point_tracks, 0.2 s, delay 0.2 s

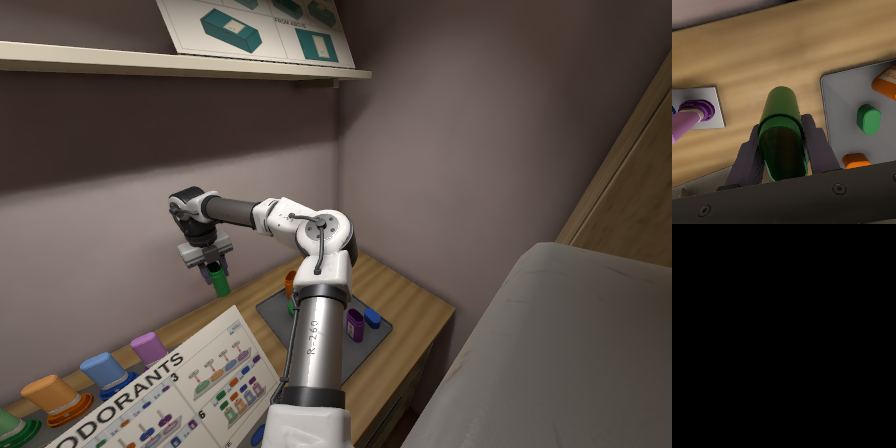R -335 145 630, 0 86 51, 72 -35 60, 35. Base. Head -42 31. Camera 651, 0 -86 -51
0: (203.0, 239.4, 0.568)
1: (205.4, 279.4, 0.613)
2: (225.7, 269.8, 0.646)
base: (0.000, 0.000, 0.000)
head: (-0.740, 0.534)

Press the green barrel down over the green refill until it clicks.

0: (142.4, 260.0, 0.499)
1: (153.4, 298.1, 0.558)
2: (172.9, 296.0, 0.564)
